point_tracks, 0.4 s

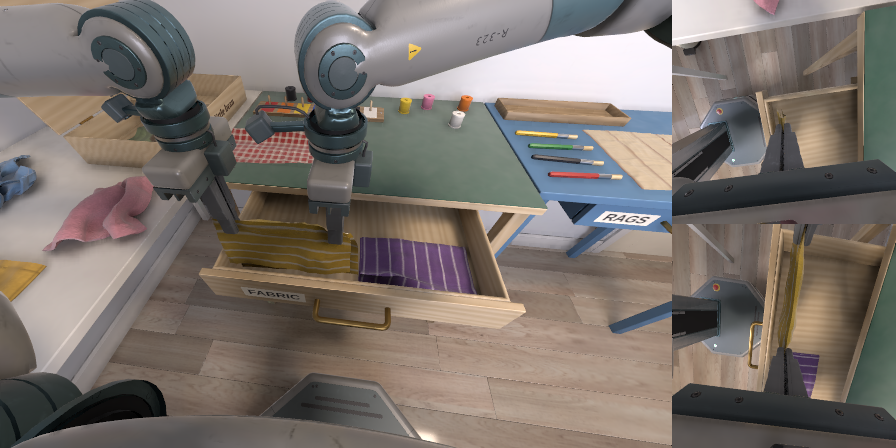R 0 18 417, 0 65 76, 12 -75 64, 3. L -186 1 433, 0 65 76, 12 -75 65, 2. Base. Camera 1192, 0 -65 -76
0: (334.7, 178.2, 0.326)
1: (334.0, 238.8, 0.410)
2: (335.6, 228.5, 0.425)
10: (202.2, 167.8, 0.342)
11: (232.8, 218.9, 0.440)
12: (227.7, 228.4, 0.426)
base: (0.000, 0.000, 0.000)

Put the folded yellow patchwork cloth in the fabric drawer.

0: (336.2, 185.2, 0.351)
1: (335.3, 240.5, 0.436)
2: (336.6, 231.7, 0.449)
10: (212.3, 175.3, 0.367)
11: (238.8, 222.4, 0.464)
12: (234.6, 230.7, 0.451)
